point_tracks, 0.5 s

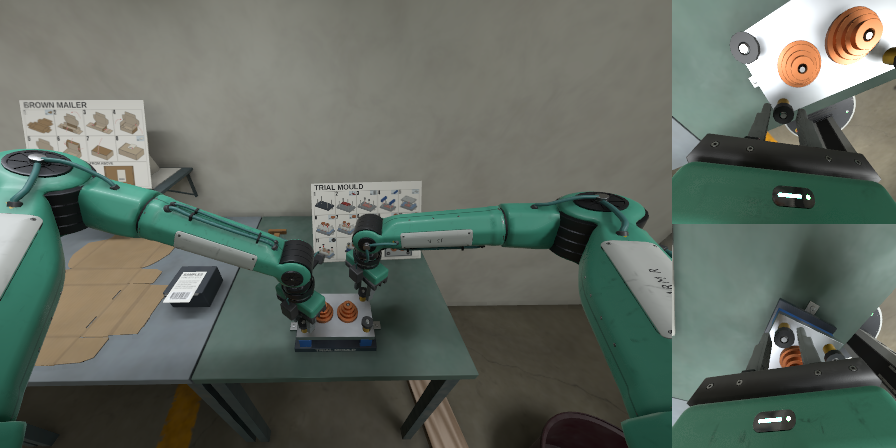R 78 188 635, 1 80 60, 61 47 -64, 37. L -80 244 561, 0 81 59, 81 35 -48, 37. Base. Camera 638, 0 -81 -59
0: (365.6, 259.6, 0.563)
1: (355.8, 283.0, 0.653)
2: (369.7, 296.3, 0.617)
10: (298.4, 290.3, 0.490)
11: (311.6, 327.2, 0.547)
12: (294.6, 314.4, 0.574)
base: (0.000, 0.000, 0.000)

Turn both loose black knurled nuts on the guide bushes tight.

0: (365.8, 259.6, 0.563)
1: (352.9, 291.4, 0.630)
2: (372.2, 287.5, 0.640)
10: (298.3, 290.6, 0.491)
11: (313.3, 315.7, 0.573)
12: (292.0, 326.2, 0.550)
